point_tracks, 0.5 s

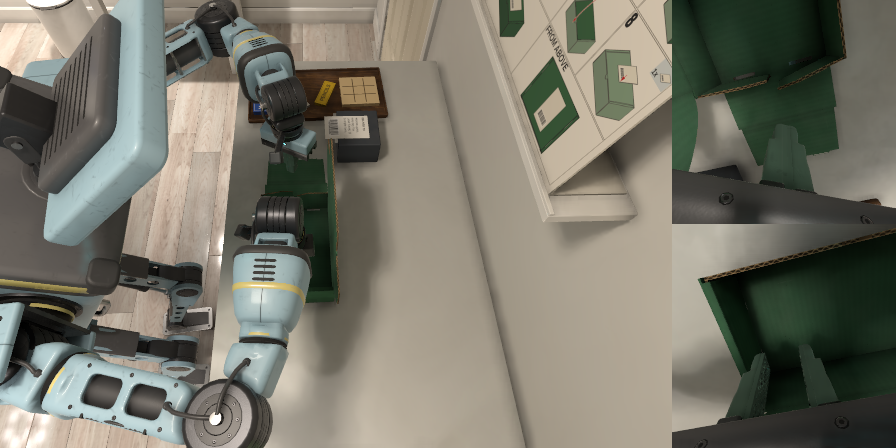R -82 88 868, 5 48 88, -6 -88 48, 30. L -103 -135 968, -2 49 87, -91 -37 19, 0. Base. Camera 898, 3 -48 -87
0: (287.4, 239.9, 0.763)
1: (296.2, 276.5, 0.856)
2: (295.9, 254.2, 0.880)
10: (286.8, 129.7, 0.864)
11: (287.1, 163.5, 0.970)
12: (294.7, 166.5, 0.966)
base: (0.000, 0.000, 0.000)

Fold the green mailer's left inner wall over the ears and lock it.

0: (293.1, 247.5, 0.840)
1: (296.2, 280.6, 0.933)
2: (295.9, 260.1, 0.957)
10: (286.3, 115.2, 0.882)
11: (287.2, 148.7, 0.990)
12: (292.9, 153.6, 0.983)
